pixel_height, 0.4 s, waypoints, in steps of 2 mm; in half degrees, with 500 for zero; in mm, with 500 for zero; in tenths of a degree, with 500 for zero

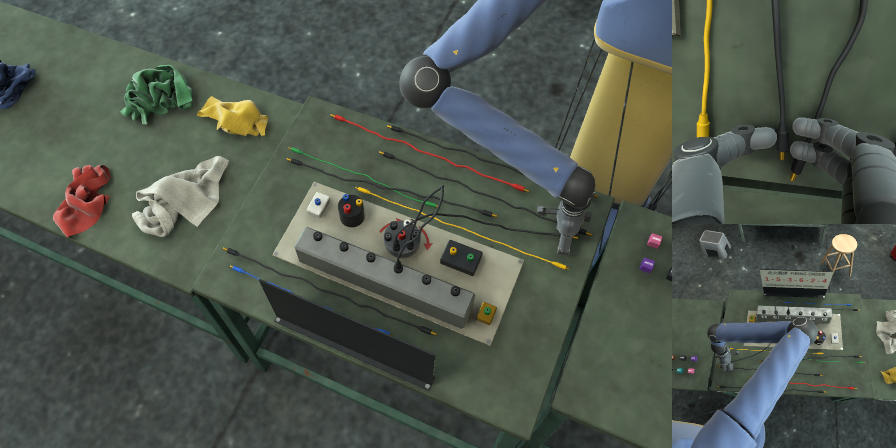R 479 1757 865, 9 100 4, 27 -6 96, 17, tips 0 -20 158, 15 19 160, -15 19 160. Base. Camera 2623, -8 88 47, 100 9 0

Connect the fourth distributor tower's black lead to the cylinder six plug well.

R565235431509500498491t500503500i500493500m500495500 B500500500
